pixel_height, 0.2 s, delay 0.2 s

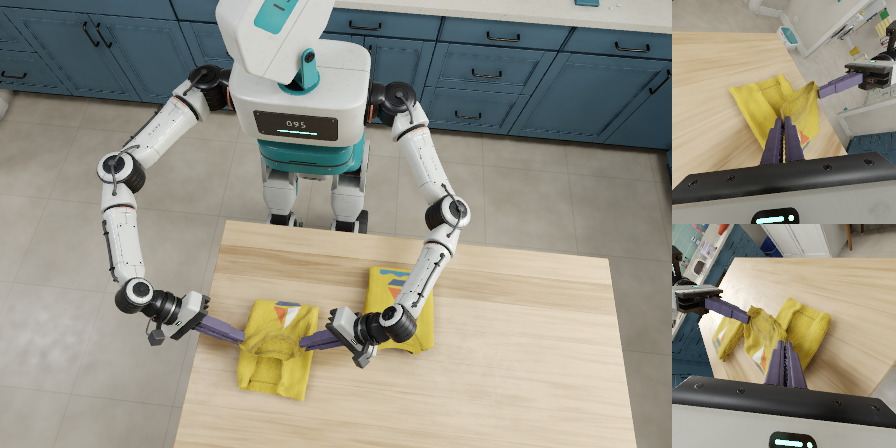R -236 1050 160, 73 65 -23, -68 65 -33, 3. L -70 1050 144, -76 64 -7, -60 -66 46, 4. Base. Camera 1155, 0 92 40, 100 0 0

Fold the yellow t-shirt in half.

R235354083512523498497 L305361082512478499496 B500500500
